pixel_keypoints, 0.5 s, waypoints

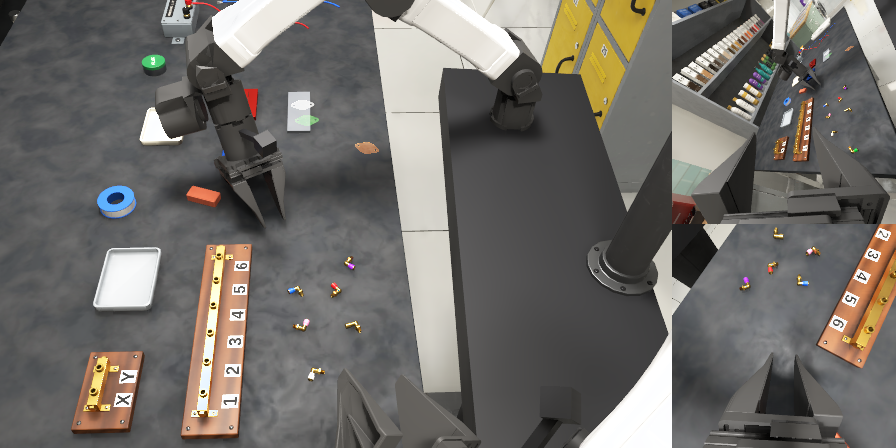R -94 -11 904, 27 88 39, -90 38 -24, 28. L 37 136 522, -56 -47 68, 66 24 71, 75. Camera 696, 1 -66 -75

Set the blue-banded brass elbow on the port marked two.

R422477393460569432432598419 L644882500
